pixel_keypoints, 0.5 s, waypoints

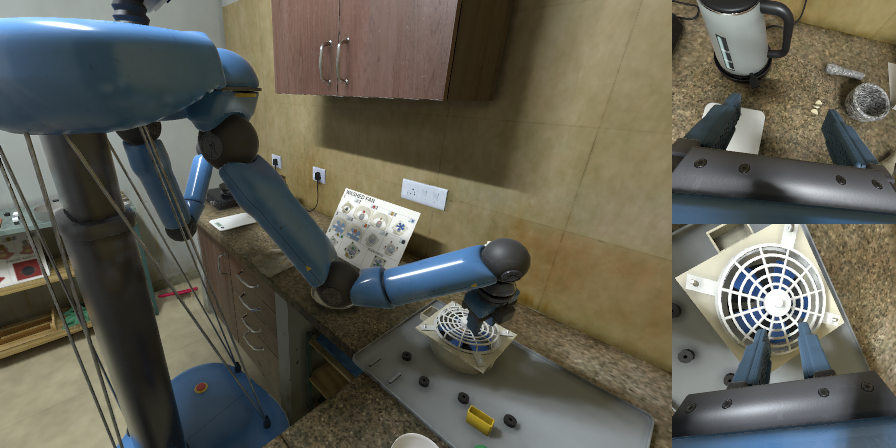R 323 220 696, 14 71 69, 91 -37 20, 33. L -380 -178 1354, 51 48 71, 67 30 -68, 94. Base. Camera 1326, 3 -92 -39

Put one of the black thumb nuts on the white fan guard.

R669629445658702407653668456 L391412500 B500500500
